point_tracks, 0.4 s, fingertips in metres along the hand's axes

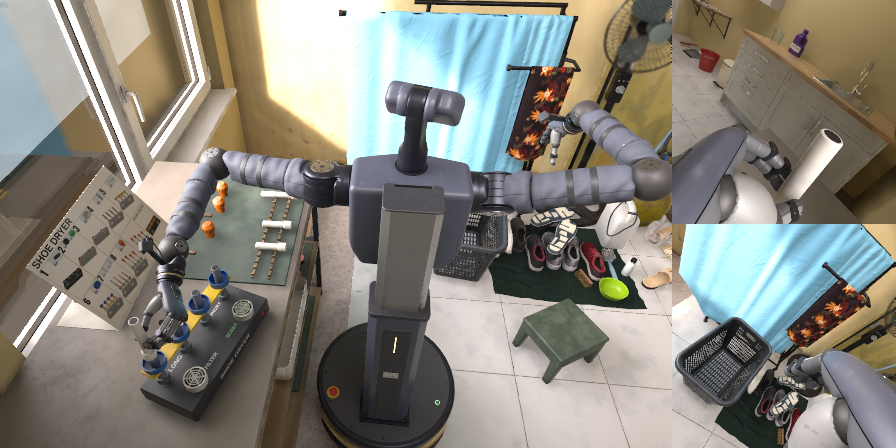R 683 -236 1453, 1 72 70, 11 -69 71, 96, tips 15 -12 123, 21 106 124, 4 106 125, -13 107 122, -28 104 102. L -424 257 1008, -53 81 -24, -80 -40 45, 14, tips 16 -32 124, 22 -61 125, 5 -61 125, -10 -43 56, -22 -41 51. Base. Camera 1113, -1 -72 -70
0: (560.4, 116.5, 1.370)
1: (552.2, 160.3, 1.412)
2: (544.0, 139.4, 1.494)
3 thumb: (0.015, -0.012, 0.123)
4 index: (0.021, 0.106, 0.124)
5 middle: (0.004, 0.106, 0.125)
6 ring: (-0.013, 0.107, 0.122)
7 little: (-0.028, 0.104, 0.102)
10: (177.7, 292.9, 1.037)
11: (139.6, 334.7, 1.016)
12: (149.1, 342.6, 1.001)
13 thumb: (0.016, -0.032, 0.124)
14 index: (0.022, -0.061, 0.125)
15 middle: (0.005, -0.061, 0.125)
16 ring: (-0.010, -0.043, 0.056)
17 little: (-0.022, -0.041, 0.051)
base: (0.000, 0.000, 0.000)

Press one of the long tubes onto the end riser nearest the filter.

0: (560.2, 116.4, 1.369)
1: (551.9, 160.2, 1.411)
2: (543.8, 139.2, 1.494)
10: (178.8, 297.1, 1.047)
11: (143.5, 340.3, 1.024)
12: (149.0, 344.9, 1.016)
13 thumb: (0.021, -0.075, 0.099)
14 index: (0.020, -0.037, 0.114)
15 middle: (0.005, -0.039, 0.113)
17 little: (-0.021, -0.041, 0.051)
